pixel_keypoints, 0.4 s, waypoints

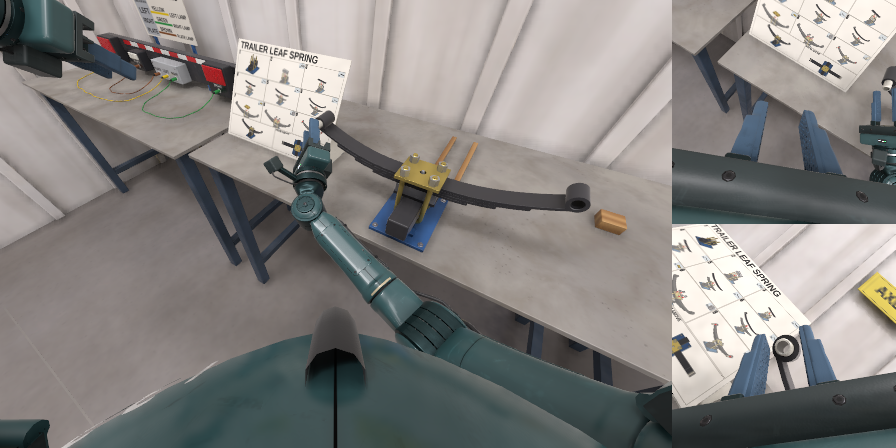R -58 -214 590, -3 -91 40, 42 -38 -83, 30. L -335 -234 391, 14 -11 98, 98 14 -12, 32. Base. Head 0 48. Camera 485, 0 -67 -74

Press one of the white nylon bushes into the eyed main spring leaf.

R473422501472361480476352522 B500500500 E500499
